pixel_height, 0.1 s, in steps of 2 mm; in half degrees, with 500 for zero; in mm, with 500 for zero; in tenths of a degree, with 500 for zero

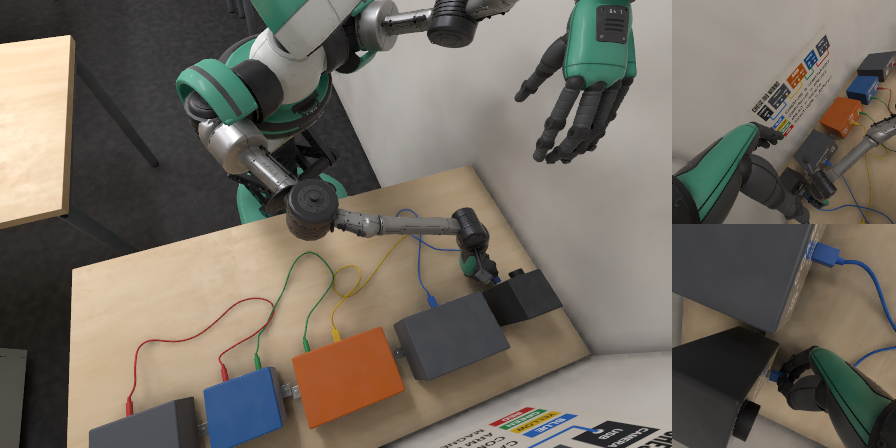R 452 718 233, 93 36 -6, -36 92 -14, 0, tips 22 59 117, 22 76 127, 3 70 126, -9 33 68, -20 34 62. L 288 296 309, -1 100 -8, 6 8 100, 96, tips 15 12 123, 21 -106 124, 4 -106 125, -13 -107 122, -28 -104 102. Base. Camera 1516, 5 90 44, 100 -6 0

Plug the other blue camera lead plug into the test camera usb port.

R498271399502500501500t503515490i499483497m500498499r500500499l501500500 L533121610500500500500 B500500500
